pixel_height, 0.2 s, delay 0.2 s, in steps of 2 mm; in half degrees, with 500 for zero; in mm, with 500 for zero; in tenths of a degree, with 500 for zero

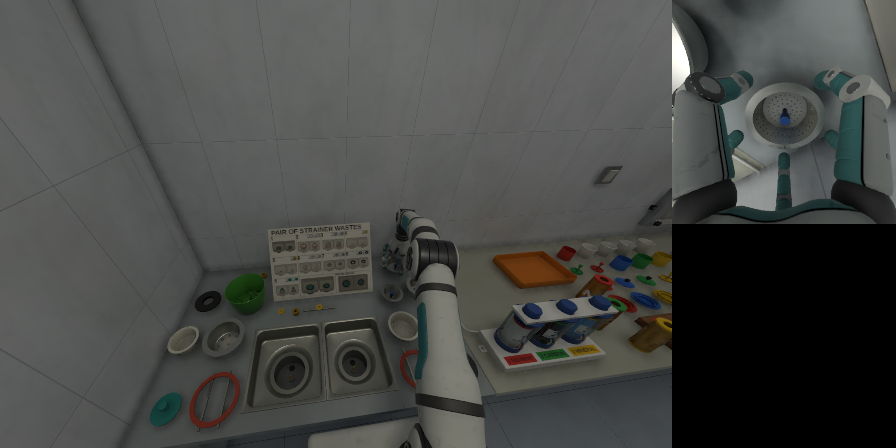R 284 749 761, 0 100 1, -8 -1 100, 116, tips 0 -66 146, 62 -20 147, 39 53 146, -39 53 147, -62 -20 146. Base. Camera 1649, 0 57 82, 100 0 0

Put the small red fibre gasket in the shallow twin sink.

R397265474500500500501t500499500i500500500m500500500r500500500l500500500 B500500500
